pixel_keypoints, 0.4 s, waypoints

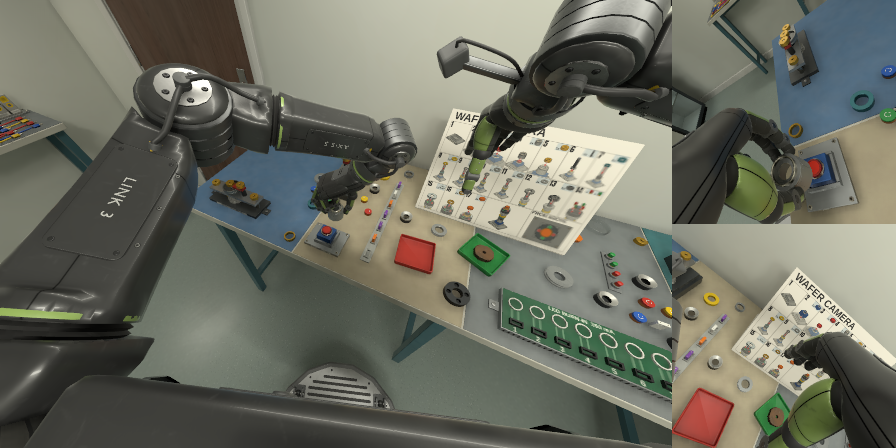R 238 -101 395, 0 64 77, 42 -70 58, 96, tips 15 -12 123, 21 106 124, 4 106 125, -13 107 122, -28 104 102. L 0 -40 556, 0 64 77, 98 16 -14, 33, tips 15 -23 124, 24 -70 125, 5 -71 125, -10 -43 56, -22 -42 51. Base. Head 6 50. Camera 547, 0 -64 -77

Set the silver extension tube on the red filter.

R673303500629442500634388500t500500500i500500500m500500500r500500500l500500500 L496429538503480549490488516t501483496i499509498m501508497r500501500l500500500 B500500500 E498500
